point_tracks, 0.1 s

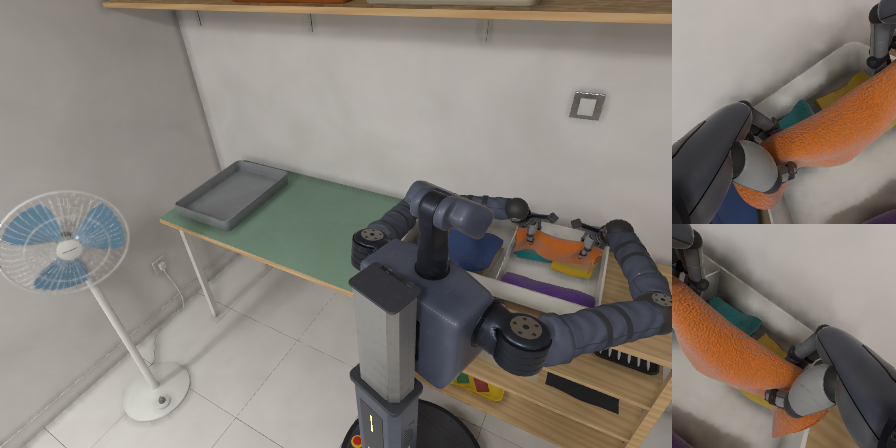R 816 90 1407, -3 71 70, 40 -64 66, 12, tips 19 27 126, 21 55 127, 4 53 126, -13 48 122, -27 49 109. L 686 52 1478, 26 80 54, -59 58 -56, 11, tips 13 -33 124, 22 -58 125, 4 -59 125, -12 -54 122, -27 -55 109. Base. Camera 1880, -9 -79 -60
0: (598.6, 224.5, 1.322)
1: (581.5, 253.5, 1.396)
2: (581.6, 246.8, 1.418)
3: (0.019, 0.027, 0.126)
4: (0.021, 0.055, 0.127)
5: (0.004, 0.053, 0.126)
6: (-0.013, 0.048, 0.122)
7: (-0.027, 0.049, 0.109)
10: (531.7, 209.9, 1.413)
11: (530.7, 240.7, 1.469)
12: (533.7, 235.4, 1.486)
13: (0.013, -0.033, 0.124)
14: (0.022, -0.058, 0.125)
15: (0.004, -0.059, 0.125)
16: (-0.012, -0.054, 0.122)
17: (-0.027, -0.055, 0.109)
base: (0.000, 0.000, 0.000)

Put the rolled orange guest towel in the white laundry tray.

0: (598.3, 225.7, 1.326)
1: (581.3, 253.2, 1.404)
2: (581.4, 249.1, 1.417)
3: (0.015, 0.035, 0.124)
4: (0.021, 0.051, 0.125)
5: (0.004, 0.051, 0.125)
6: (-0.013, 0.048, 0.121)
10: (532.0, 211.6, 1.415)
11: (531.2, 241.3, 1.475)
12: (533.1, 237.8, 1.487)
13: (0.016, -0.039, 0.122)
14: (0.021, -0.054, 0.124)
15: (0.004, -0.057, 0.125)
16: (-0.012, -0.053, 0.122)
17: (-0.027, -0.054, 0.109)
